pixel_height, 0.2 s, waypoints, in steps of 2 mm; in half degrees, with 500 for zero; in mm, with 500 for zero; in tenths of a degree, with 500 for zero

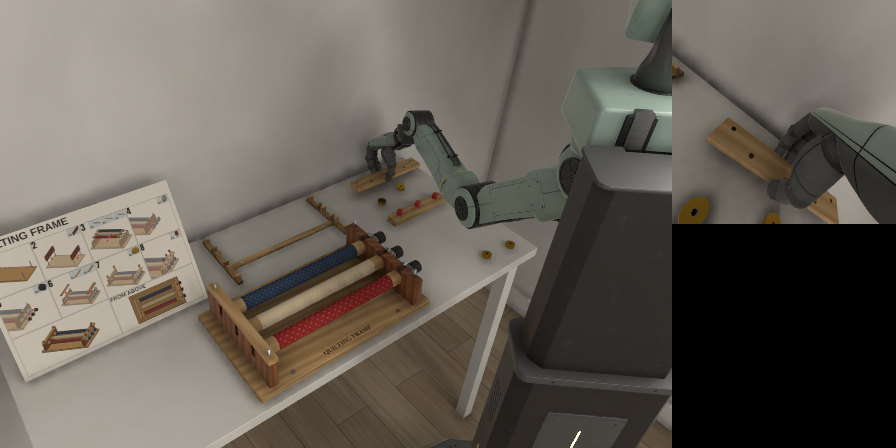R 178 1009 1502, 6 100 6, -59 -2 80, 35, tips 19 23 149, 31 77 150, 8 78 150, -13 51 67. Base. Camera 1871, 2 63 78, 100 -4 0

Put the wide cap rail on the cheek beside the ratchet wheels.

R381164444500499500486t502528493i498485495m499487495r500500500 B501500500
